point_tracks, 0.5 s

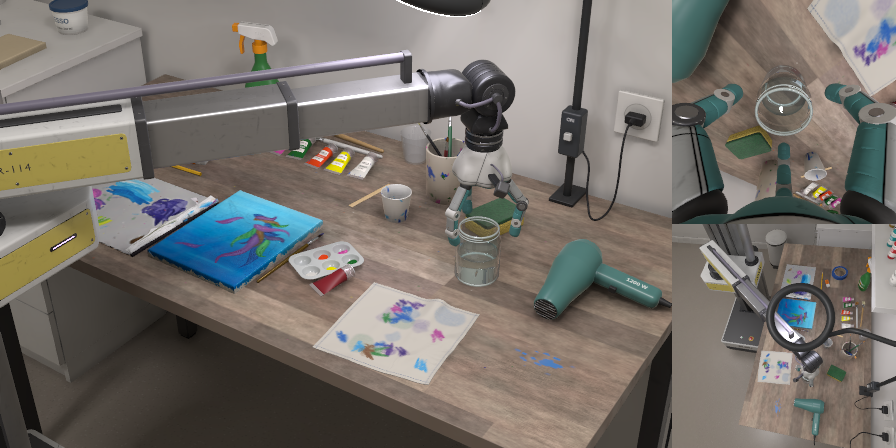R 238 0 1650, 3 85 53, -95 -14 27, 101, tips 0 -59 146, 51 29 147, -51 29 147. Camera 982, -3 -85 -53
0: (481.6, 159.5, 1.587)
1: (514.4, 228.2, 1.633)
2: (442.2, 218.2, 1.666)
3: (0.000, -0.059, 0.146)
4: (0.051, 0.029, 0.147)
5: (-0.051, 0.029, 0.147)

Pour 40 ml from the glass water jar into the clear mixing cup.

0: (480.6, 179.1, 1.606)
1: (513.2, 246.6, 1.652)
2: (441.6, 236.3, 1.685)
4: (0.051, 0.030, 0.147)
5: (-0.051, 0.030, 0.147)
